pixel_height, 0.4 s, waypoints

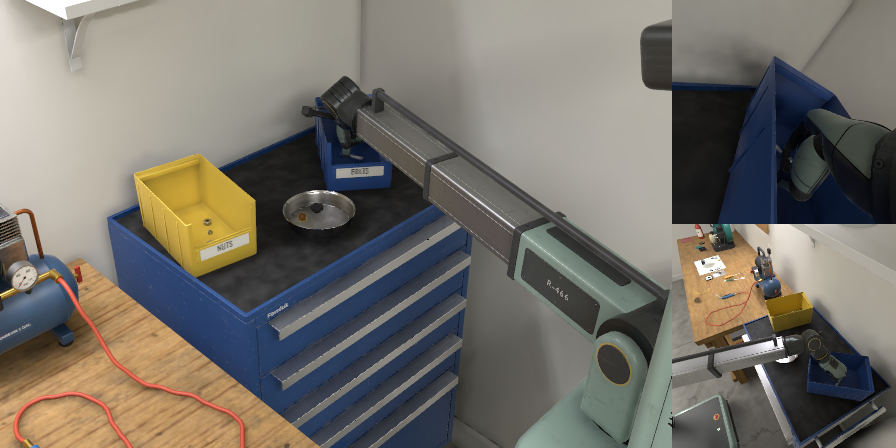R 28 938 1716, 2 100 5, 25 -6 97, 0, tips 17 38 106, 19 51 108, 6 43 69, -10 41 61. Camera 973, 0 55 83, 100 0 0

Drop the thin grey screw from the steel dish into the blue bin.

R348151038t500497500i499505500m500500502r500500502
